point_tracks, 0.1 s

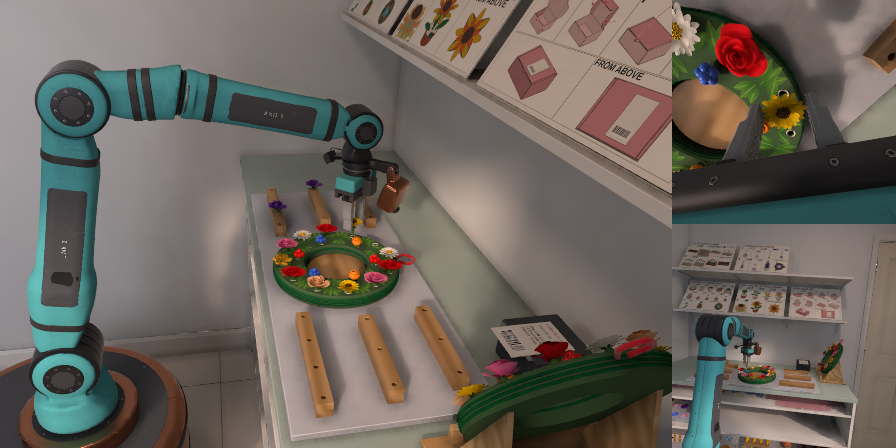R 41 -8 1270, -4 89 46, 51 -37 78, 44. Base. Camera 1499, 4 -89 -46
0: (355.9, 171.2, 1.215)
1: (346.0, 224.7, 1.245)
2: (359.4, 214.5, 1.295)
base: (0.000, 0.000, 0.000)

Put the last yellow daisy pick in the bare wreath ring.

0: (355.8, 171.8, 1.216)
1: (346.7, 224.6, 1.249)
2: (358.5, 215.6, 1.293)
